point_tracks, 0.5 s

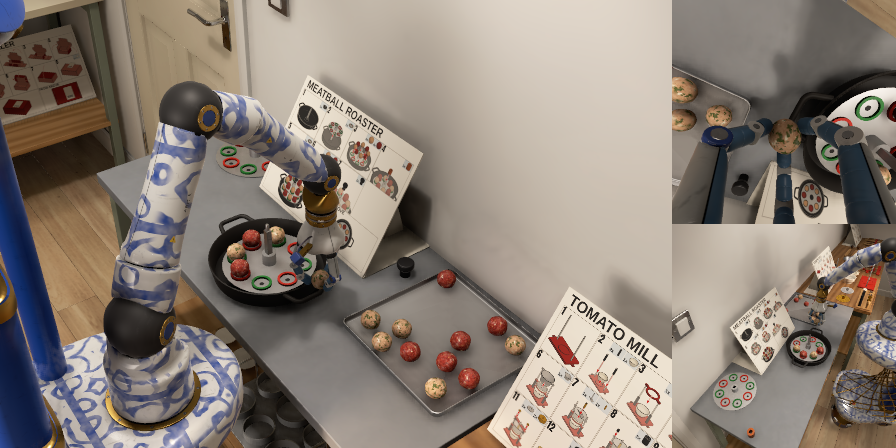R -30 108 1737, -1 79 61, -52 -53 67, 33, tips 0 -23 146, 22 13 146, -21 12 146. Base. Camera 1235, 0 -79 -61
0: (320.1, 229.9, 1.664)
1: (327.0, 284.7, 1.719)
2: (313.6, 269.7, 1.755)
3: (0.000, -0.023, 0.146)
4: (0.022, 0.013, 0.146)
5: (-0.021, 0.012, 0.146)
base: (0.000, 0.000, 0.000)

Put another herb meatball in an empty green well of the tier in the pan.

0: (269.8, 213.2, 1.697)
1: (276.6, 265.3, 1.758)
2: (267.0, 255.3, 1.783)
3: (0.000, -0.017, 0.144)
4: (0.014, 0.007, 0.143)
5: (-0.014, 0.009, 0.143)
